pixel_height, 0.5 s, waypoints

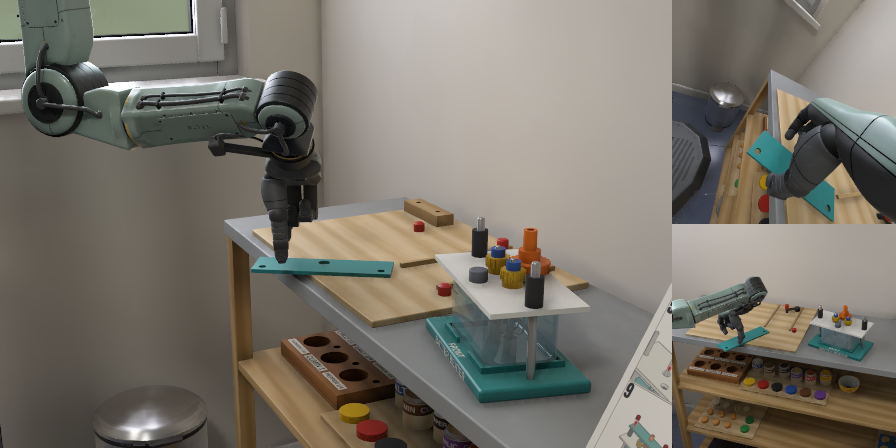R -82 425 1364, 0 100 1, 3 -1 100, 42, tips 20 13 146, 20 95 142, 8 53 90, -13 48 80. Camera 477, 0 28 96, 100 1 0

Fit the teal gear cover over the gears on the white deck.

R313244052503510500482t502513482i502489488m500500500r500500501
